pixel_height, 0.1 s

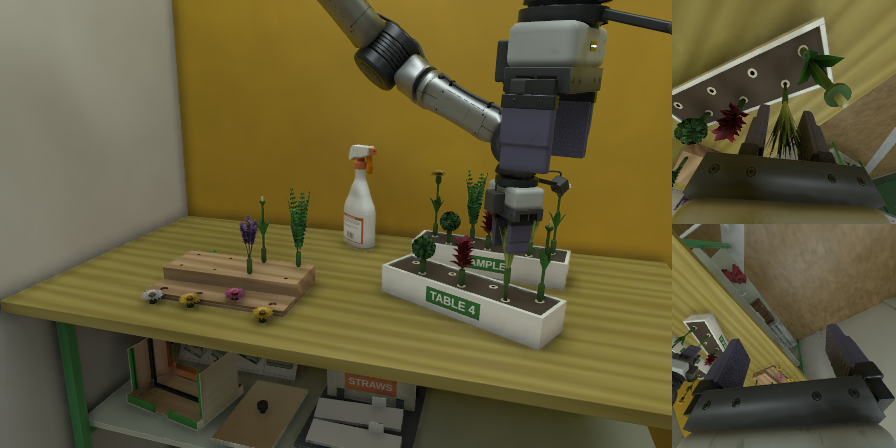R 187 67 464, 0 100 0, -63 0 -78, 94. L 306 287 868, 0 100 0, 22 0 -98, 35. Base. Camera 454, 0 28 96, 100 -1 0

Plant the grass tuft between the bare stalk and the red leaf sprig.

R545149387 L509243163500500500497 B500500500
